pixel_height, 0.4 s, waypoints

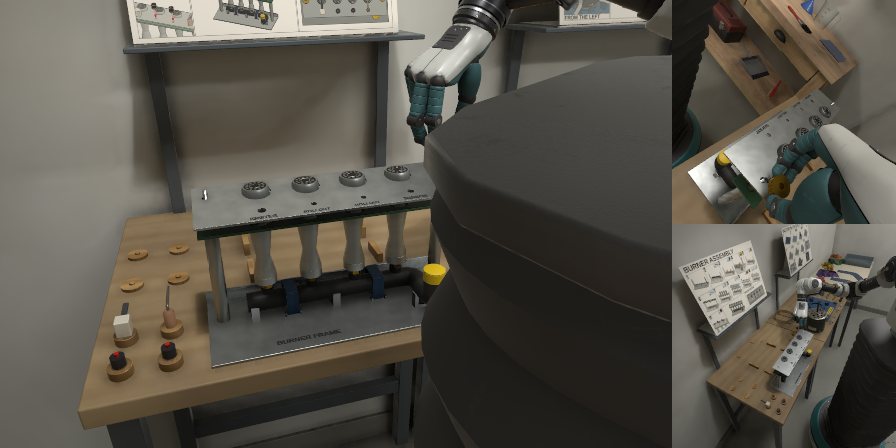R 136 178 613, 0 100 1, -82 0 -58, 18, tips 15 30 124, 23 62 125, 6 63 125, -11 43 56, -22 42 51. Base. Camera 393, -1 44 90, 100 2 0

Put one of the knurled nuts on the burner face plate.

R443143212499500500486t501513496i500495499m500493497r500500500l501499501 B500500499
